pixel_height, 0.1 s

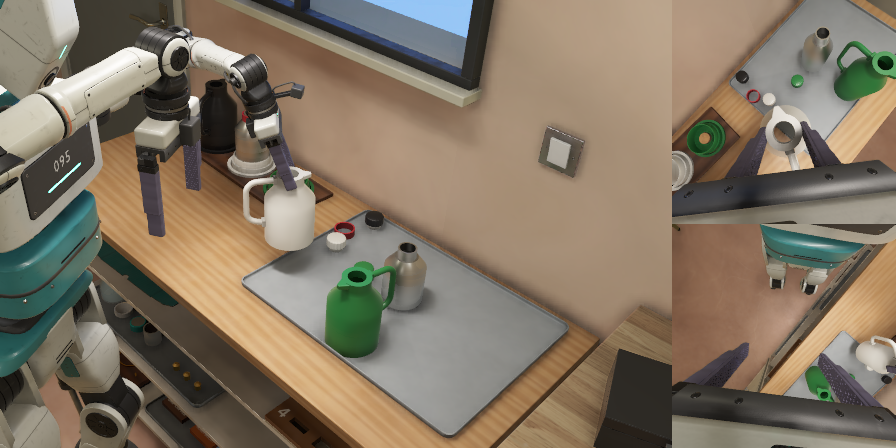R -224 673 985, 0 100 0, 25 0 97, 128. L -58 860 1390, 33 94 2, 8 -1 -100, 61. Base. Camera 1107, 3 58 82, 100 -5 0

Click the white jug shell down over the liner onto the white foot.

R175203435500500500500 L283156265501489500492 B500500500
